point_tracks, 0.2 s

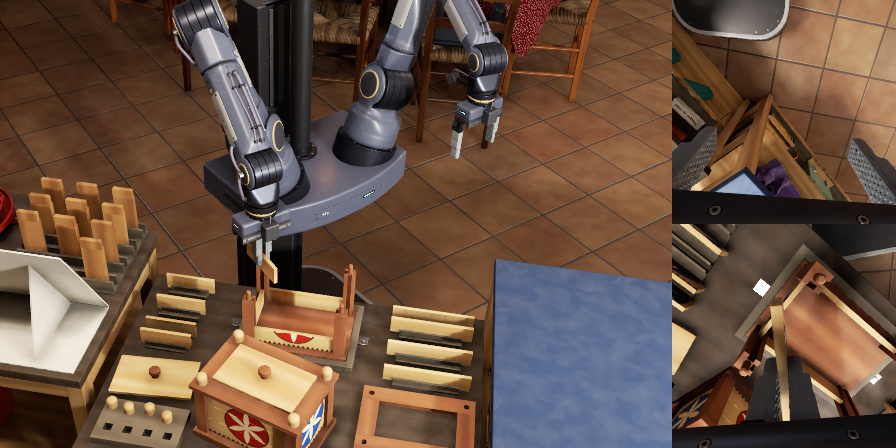R -154 70 1738, -5 79 62, 82 -32 47, 7. L 326 -190 1994, -5 79 62, 77 -36 52, 110. Base. Camera 1350, 4 -79 -62
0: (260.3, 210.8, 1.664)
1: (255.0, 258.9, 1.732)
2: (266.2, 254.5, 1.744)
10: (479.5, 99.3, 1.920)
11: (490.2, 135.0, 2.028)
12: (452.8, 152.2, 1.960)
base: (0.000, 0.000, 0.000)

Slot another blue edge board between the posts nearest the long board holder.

0: (289.6, 209.3, 1.655)
1: (284.1, 256.3, 1.726)
2: (293.3, 254.5, 1.732)
10: (479.5, 99.3, 1.920)
11: (490.2, 135.0, 2.028)
12: (452.8, 152.1, 1.960)
